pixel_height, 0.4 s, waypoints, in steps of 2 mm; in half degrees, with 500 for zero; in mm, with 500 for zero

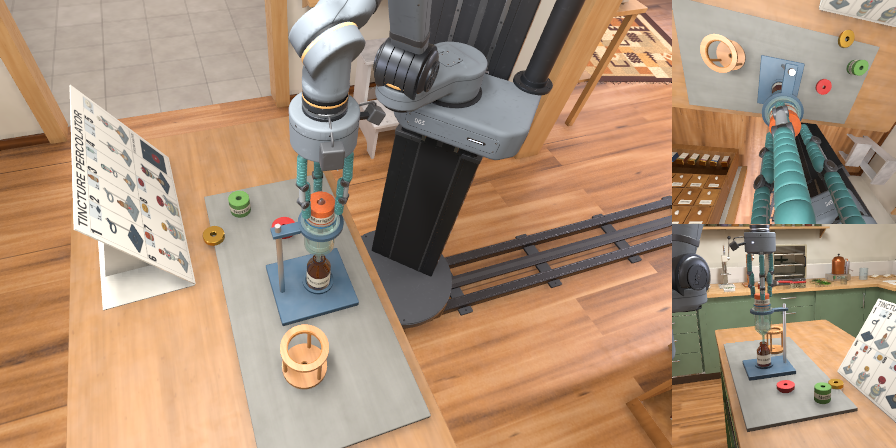R 7 590 514, 0 100 -1, -95 1 32, 49. Camera 1723, 4 78 62, 100 -6 0

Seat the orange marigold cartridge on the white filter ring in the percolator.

R320206560500500500495
